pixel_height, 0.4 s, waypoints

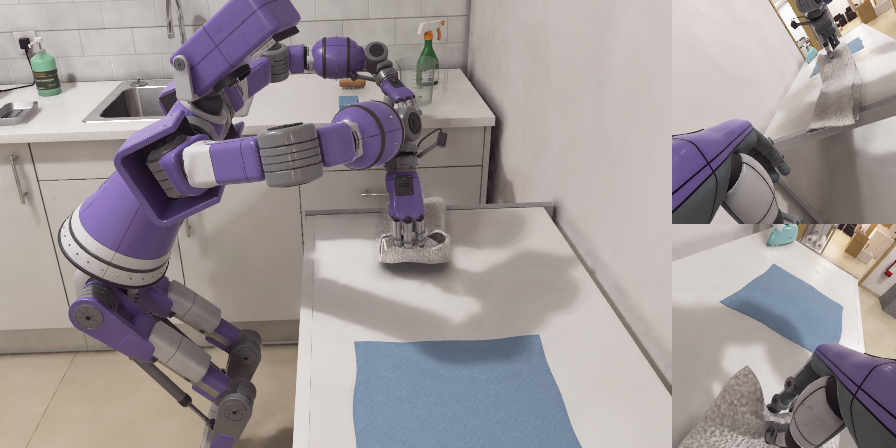R 131 619 1156, 8 98 18, -4 18 -98, 5, tips 17 29 125, 27 49 125, 3 50 125, -13 49 123. L 157 599 1762, 13 97 -23, -47 26 84, 45, tips 15 -17 125, 21 -77 126, 4 -77 125, -12 -77 121. Camera 712, -1 45 89, 100 3 0

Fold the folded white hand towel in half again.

R414239093500500500495t500525492i493487495m501493497r500498499 L400128113500500500501t500500500i500501500m500500500r500500500
